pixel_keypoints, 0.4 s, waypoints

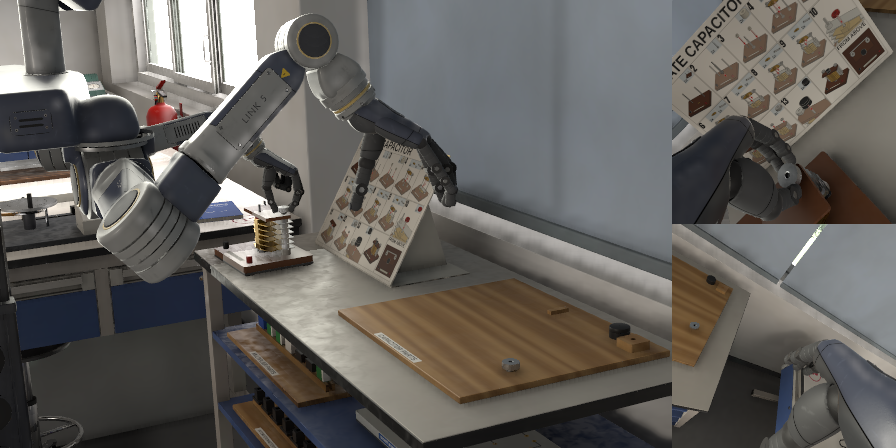R 84 -33 1333, 5 97 24, 99 -8 12, 96, tips 15 -12 123, 21 106 124, 4 106 125, -13 107 122, -28 104 102. L -120 -41 2330, 4 97 24, -97 10 -22, 20, tips 16 -29 124, 24 -63 125, 6 -64 126, -10 -41 57, -21 -41 52. Base. Camera 651, -5 -97 -24

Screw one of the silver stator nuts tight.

R560324500t500500500 L444394500442472503452472497t501483495i499507498m500508497r499499499l500499499 B500500500
